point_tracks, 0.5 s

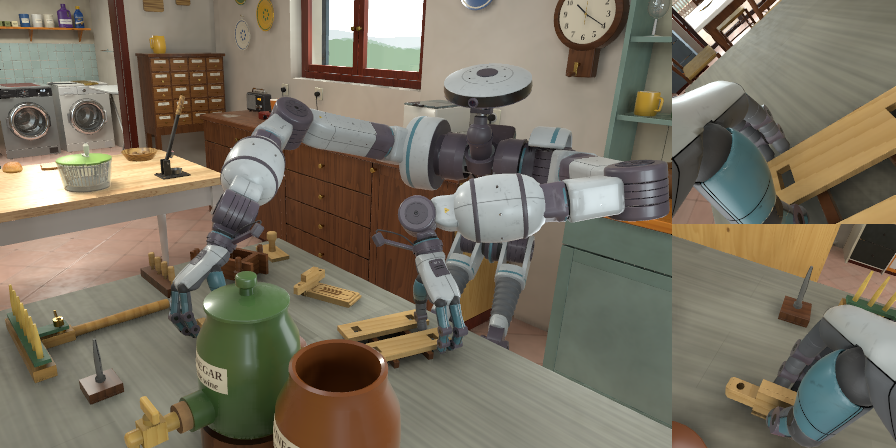R -269 214 1113, 15 98 10, -82 18 -55, 18, tips 22 39 153, 29 76 155, 6 79 154. L 206 232 1135, -1 95 33, -41 -30 86, 63, tips 22 -16 153, 30 -100 155, 6 -99 155. Base. Camera 619, 1 -95 -33
0: (194.9, 269.7, 1.101)
1: (213.6, 323.7, 1.123)
2: (196.0, 328.9, 1.102)
3: (0.022, 0.039, 0.153)
4: (0.029, 0.076, 0.155)
5: (0.006, 0.079, 0.154)
10: (436.3, 281.0, 1.096)
11: (421.7, 323.7, 1.171)
12: (444.0, 342.5, 1.099)
13: (0.022, -0.016, 0.153)
14: (0.030, -0.100, 0.155)
15: (0.006, -0.099, 0.155)
base: (0.000, 0.000, 0.000)

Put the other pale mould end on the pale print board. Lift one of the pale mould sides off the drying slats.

0: (194.7, 269.4, 1.102)
1: (211.8, 323.9, 1.122)
2: (197.4, 328.2, 1.105)
3: (0.022, 0.040, 0.153)
4: (0.029, 0.072, 0.155)
5: (0.006, 0.072, 0.154)
10: (436.4, 281.8, 1.096)
11: (424.5, 326.9, 1.161)
12: (440.7, 340.6, 1.109)
13: (0.022, -0.018, 0.153)
14: (0.030, -0.090, 0.155)
15: (0.006, -0.095, 0.154)
